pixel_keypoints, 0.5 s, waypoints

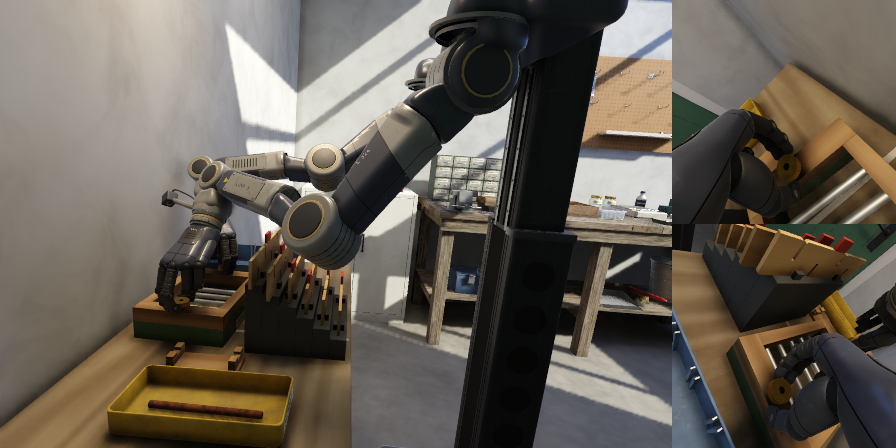R -264 98 858, -6 98 21, 52 21 -82, 33, tips 15 23 124, 23 71 125, 7 71 125, -10 40 66, -21 39 59. L -282 139 662, -6 98 21, 23 -19 95, 32, tips 15 -23 124, 23 -71 125, 7 -71 125, -10 -41 66, -21 -39 59. Base. Camera 369, 7 -98 -21

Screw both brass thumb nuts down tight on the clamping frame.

R388487499385556496391565502t500504500i500495500m500496500r500500500l500500500 L344517500354605495338620505t500495500i501503500m500506500r500500500l501500499 B500500500
